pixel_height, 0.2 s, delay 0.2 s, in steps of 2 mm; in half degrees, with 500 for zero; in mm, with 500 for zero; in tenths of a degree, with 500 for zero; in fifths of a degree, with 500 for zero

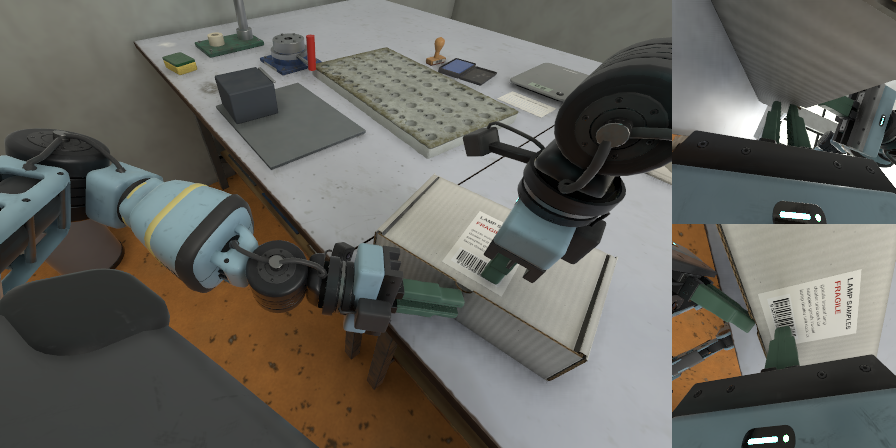R 189 305 201, -3 100 5, 64 -2 76, 0. L 137 338 177, 99 12 -10, 13 -98 17, 10. Base. Head 33 48. Camera 1143, 0 74 67, 100 0 0

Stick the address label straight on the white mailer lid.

R501263428499500501540 L437293412500500500530
